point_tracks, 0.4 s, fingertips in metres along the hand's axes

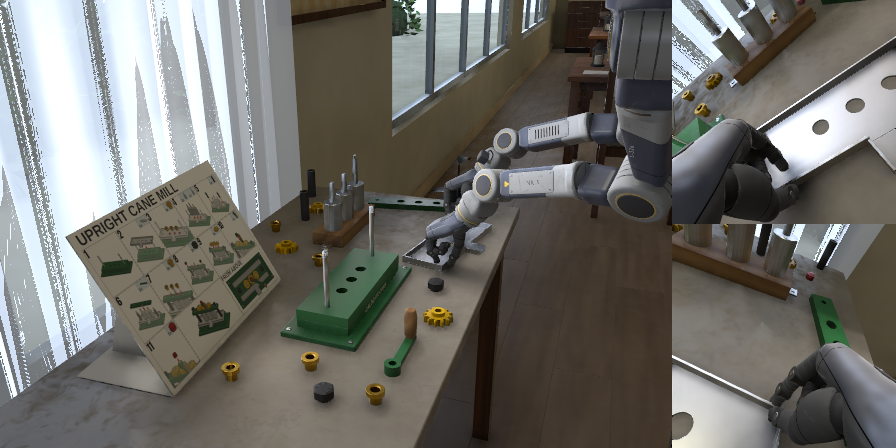R 310 -17 1626, -12 98 16, -81 -19 55, 0, tips 16 40 124, 21 52 125, 6 43 72, -10 40 64, -21 39 58. L 248 81 1389, 8 89 44, 81 19 -55, 3, tips 15 -39 124, 15 -72 125, 7 -43 74, -10 -40 66, -21 -39 59. Base. Camera 622, -3 -93 -37
0: (460.5, 171.1, 1.606)
1: (457.1, 217.4, 1.621)
2: (450.1, 216.0, 1.632)
3 thumb: (0.016, 0.040, 0.124)
4 index: (0.021, 0.052, 0.125)
5 middle: (0.006, 0.043, 0.072)
6 ring: (-0.010, 0.040, 0.064)
7 little: (-0.021, 0.039, 0.058)
10: (445.7, 210.9, 1.337)
11: (450.8, 260.6, 1.383)
12: (441.3, 258.3, 1.396)
13 thumb: (0.015, -0.039, 0.124)
14 index: (0.015, -0.072, 0.125)
15 middle: (0.007, -0.043, 0.074)
16 ring: (-0.010, -0.040, 0.066)
17 little: (-0.021, -0.039, 0.059)
base: (0.000, 0.000, 0.000)

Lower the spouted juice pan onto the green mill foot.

0: (459.8, 167.8, 1.603)
1: (456.4, 214.2, 1.618)
2: (449.3, 212.9, 1.629)
3 thumb: (0.022, 0.082, 0.099)
4 index: (0.025, 0.016, 0.099)
5 middle: (0.006, 0.043, 0.067)
6 ring: (-0.010, 0.040, 0.060)
7 little: (-0.020, 0.040, 0.055)
10: (445.5, 206.9, 1.334)
11: (450.1, 256.7, 1.381)
12: (441.9, 254.7, 1.392)
13 thumb: (0.021, -0.077, 0.102)
14 index: (0.021, -0.034, 0.108)
15 middle: (0.007, -0.043, 0.071)
16 ring: (-0.010, -0.040, 0.063)
17 little: (-0.021, -0.039, 0.057)
